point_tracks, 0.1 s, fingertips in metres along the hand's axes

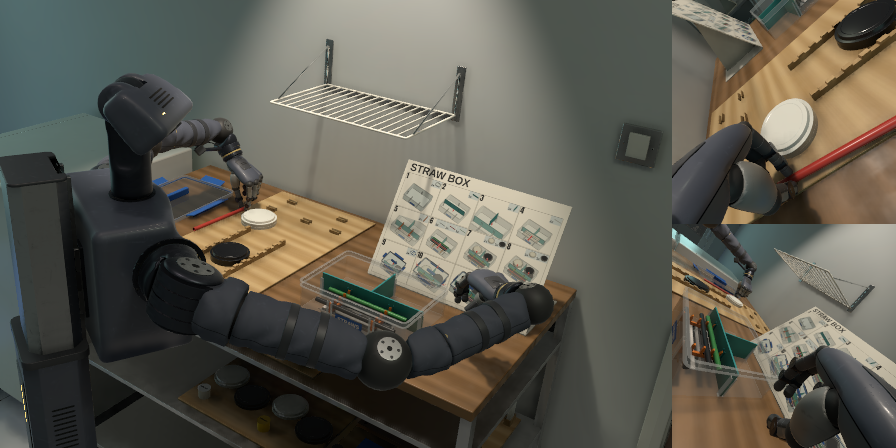R 266 169 1527, -21 57 79, -26 -82 52, 26, tips 15 26 124, 24 67 125, 6 67 125, -10 40 66, -22 39 59. L -262 -53 2128, -6 90 43, -82 -29 50, 0, tips 15 -37 125, 16 -57 126, 6 -44 65, -10 -40 59, -22 -40 53. Base. Camera 1705, 6 -90 -43
0: (487.0, 275.3, 1.432)
1: (469.0, 315.5, 1.515)
2: (461.1, 295.8, 1.539)
3 thumb: (0.015, 0.026, 0.124)
4 index: (0.024, 0.067, 0.125)
5 middle: (0.006, 0.067, 0.125)
6 ring: (-0.010, 0.040, 0.066)
7 little: (-0.022, 0.039, 0.059)
10: (243.3, 165.2, 2.076)
11: (240.4, 203.5, 2.133)
12: (245.7, 205.5, 2.123)
13 thumb: (0.015, -0.037, 0.125)
14 index: (0.016, -0.057, 0.126)
15 middle: (0.006, -0.044, 0.065)
16 ring: (-0.010, -0.040, 0.059)
17 little: (-0.022, -0.040, 0.053)
base: (0.000, 0.000, 0.000)

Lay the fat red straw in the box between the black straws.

0: (487.1, 275.4, 1.432)
1: (469.1, 315.7, 1.515)
2: (461.2, 295.8, 1.539)
4 index: (0.024, 0.068, 0.126)
5 middle: (0.006, 0.068, 0.125)
6 ring: (-0.010, 0.041, 0.066)
7 little: (-0.021, 0.039, 0.060)
10: (243.4, 159.1, 2.067)
11: (240.4, 197.8, 2.124)
12: (245.9, 199.7, 2.114)
13 thumb: (0.016, -0.046, 0.123)
14 index: (0.018, -0.048, 0.123)
15 middle: (0.006, -0.044, 0.064)
16 ring: (-0.010, -0.042, 0.058)
17 little: (-0.021, -0.040, 0.053)
base: (0.000, 0.000, -0.001)
